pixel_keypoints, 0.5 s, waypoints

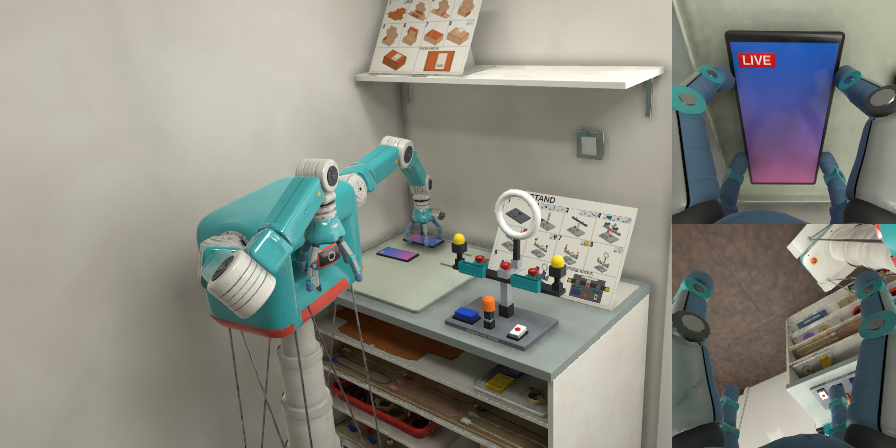R -15 102 1415, 11 93 34, 53 -34 78, 126, tips 0 -73 123, 72 0 123, 0 72 123, -72 0 123. L 330 56 2482, 11 93 34, -1 34 -94, 99, tips 0 56 124, 55 0 123, 0 -56 123, -55 0 123. Base. Camera 961, -11 -93 -34

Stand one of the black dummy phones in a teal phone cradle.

R486491500 L587456474594508466579502461t500482500i470500497m500529498r532500496 B500500500
